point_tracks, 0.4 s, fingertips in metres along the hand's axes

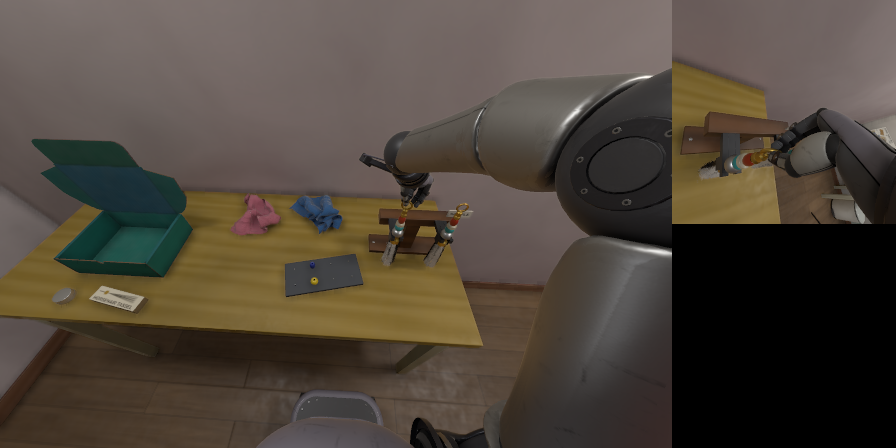R 179 -58 557, 0 66 75, 75 -50 44, 3, tips 12 32 103, 16 44 104, 4 50 105, -10 43 103. Base. Camera 693, 0 -65 -76
0: (421.0, 157.2, 0.467)
1: (404.1, 201.7, 0.552)
2: (409.6, 197.6, 0.562)
3 thumb: (0.012, 0.032, 0.103)
4 index: (0.016, 0.044, 0.104)
5 middle: (0.004, 0.050, 0.105)
6 ring: (-0.010, 0.043, 0.103)
base: (0.000, 0.000, 0.000)

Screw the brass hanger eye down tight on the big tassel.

0: (420.6, 157.0, 0.467)
1: (402.4, 199.3, 0.557)
2: (410.3, 199.1, 0.558)
3 thumb: (0.014, 0.045, 0.099)
4 index: (0.017, 0.036, 0.102)
5 middle: (0.004, 0.046, 0.104)
